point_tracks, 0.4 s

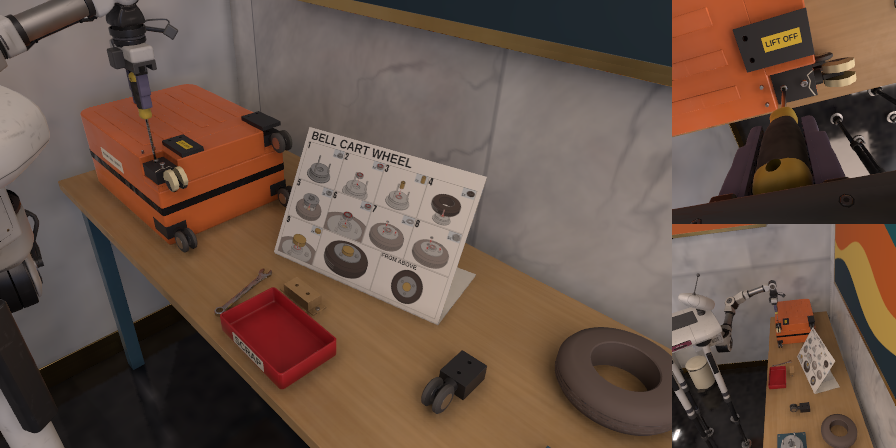R -413 -264 1143, 0 84 55, 65 42 -64, 33. Base. Camera 745, 0 -84 -55
0: (129.2, 41.4, 1.077)
1: (136.0, 95.7, 1.160)
2: (146.4, 102.3, 1.126)
base: (0.000, 0.000, 0.000)

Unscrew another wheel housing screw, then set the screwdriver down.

0: (130.5, 43.8, 1.081)
1: (137.6, 101.4, 1.145)
2: (147.5, 100.8, 1.147)
